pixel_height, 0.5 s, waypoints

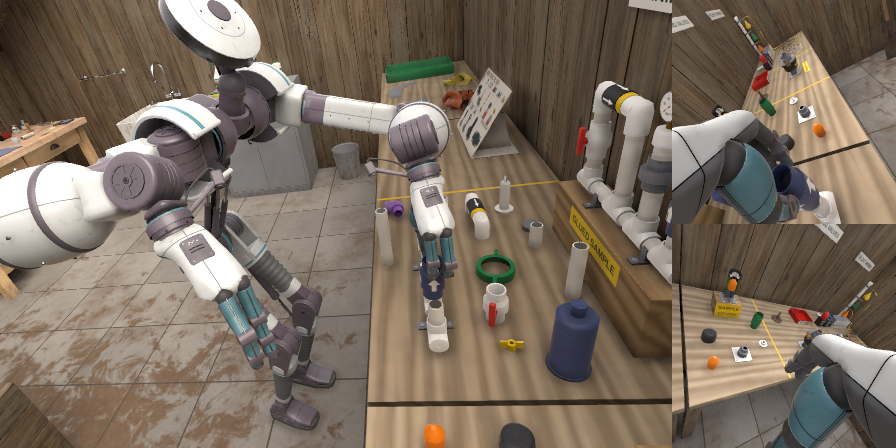R -221 420 438, 1 100 0, 61 -1 -79, 119, tips 21 -14 152, 30 130 154, 6 130 155. L 106 523 649, 1 100 -1, -17 1 98, 36, tips 21 -29 153, 34 -85 155, 9 -86 155. Base. Camera 757, -9 52 85, 98 18 0

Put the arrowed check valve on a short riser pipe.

R241324338t500500500i500500500m500500500 L433274204499501497485t501485497i499507499m500508497 B500500500
